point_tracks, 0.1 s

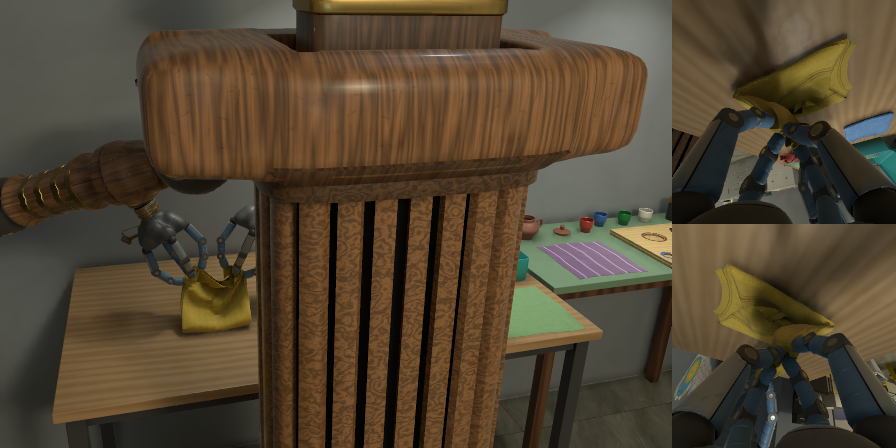R -262 114 1719, -43 90 7, 6 11 -99, 1, tips 0 -12 180, 30 0 179, 1 8 177, -30 0 179. L -378 123 1678, 46 82 34, -47 -10 88, 1, tips 0 11 179, 32 0 179, 1 -10 178, -32 0 179. Base. Camera 872, 3 -93 -37
0: (255.0, 225.4, 1.710)
1: (236.2, 265.5, 1.730)
2: (235.5, 267.0, 1.709)
3: (0.000, -0.012, 0.180)
4: (0.030, 0.000, 0.179)
5: (0.001, 0.008, 0.177)
6: (-0.030, 0.000, 0.179)
10: (162.7, 232.6, 1.637)
11: (187.2, 270.0, 1.687)
12: (189.4, 271.3, 1.668)
13: (0.000, 0.011, 0.179)
14: (0.032, 0.000, 0.179)
15: (0.001, -0.010, 0.178)
16: (-0.032, 0.000, 0.179)
base: (0.000, 0.000, 0.000)

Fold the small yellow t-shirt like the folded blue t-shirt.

0: (253.7, 226.0, 1.732)
1: (235.9, 266.2, 1.750)
2: (234.6, 267.2, 1.730)
3: (0.000, -0.010, 0.179)
4: (0.029, 0.000, 0.179)
5: (0.000, 0.003, 0.174)
10: (163.3, 233.3, 1.662)
11: (187.1, 270.7, 1.709)
12: (189.7, 271.4, 1.692)
13: (0.000, 0.008, 0.178)
15: (0.000, -0.003, 0.174)
16: (-0.032, 0.000, 0.178)
